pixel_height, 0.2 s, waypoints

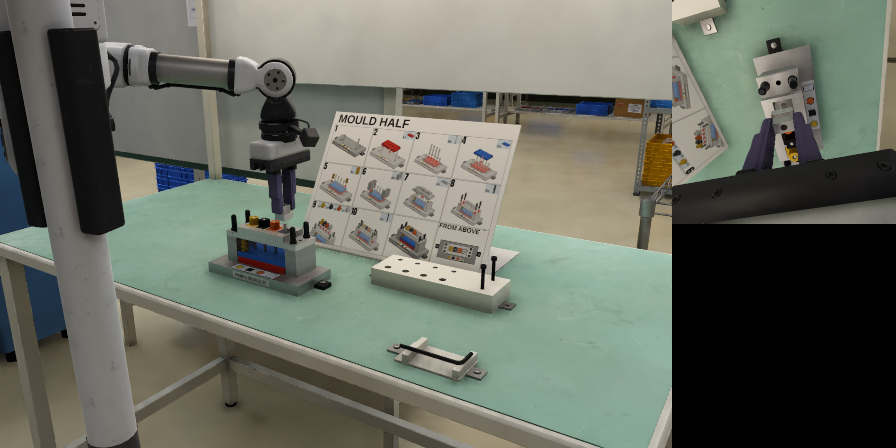R -101 310 1104, 1 100 1, -58 1 -81, 23. Base. Camera 452, -1 30 95, 100 2 0

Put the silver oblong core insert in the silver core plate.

R283206137500500500487 B500500500
